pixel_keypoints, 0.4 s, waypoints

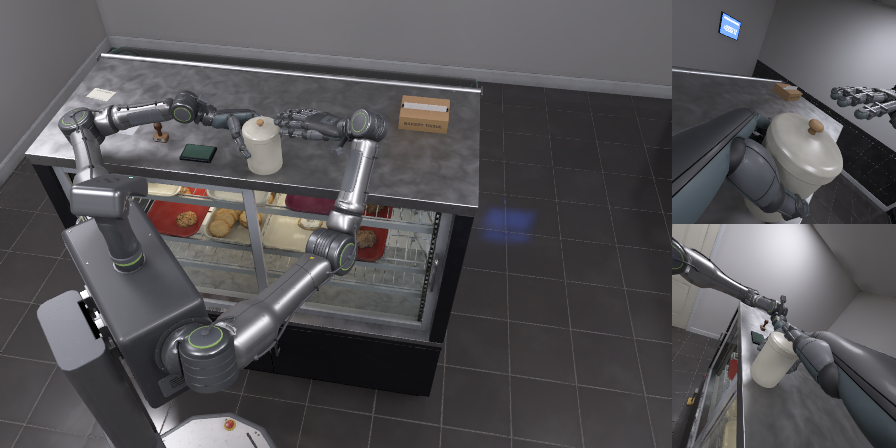R -81 -203 1655, -32 50 81, -74 -67 12, 34, tips 66 124 88, 32 169 118, 5 183 121, -21 173 115, -47 147 101. L -222 -238 1762, 62 78 -4, -70 53 -48, 99, tips 18 1 149, 24 -115 149, 4 -116 149, -15 -112 145, -33 -112 128. Camera 1218, -1 -67 -74

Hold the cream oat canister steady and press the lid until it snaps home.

R464342520460390521442371516t500500500i500503496m500500500r500500500l500500500 L401333500412392502438367498t500482501i500508501m500507500r500503501l500500500
